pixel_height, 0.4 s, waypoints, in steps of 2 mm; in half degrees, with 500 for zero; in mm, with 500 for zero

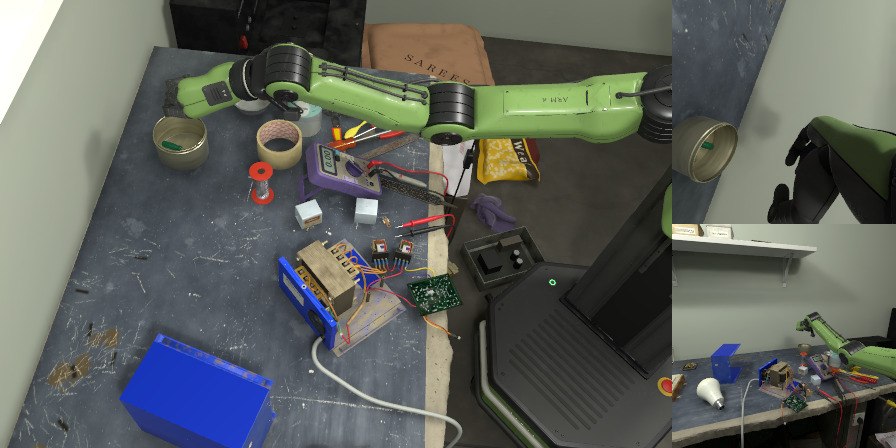R -215 800 785, -53 47 71, -77 7 -63, 15, tips 17 26 106, 17 68 108, 6 44 74, -10 40 66. Camera 1737, 5 84 55, 100 -5 0

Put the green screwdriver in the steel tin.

done
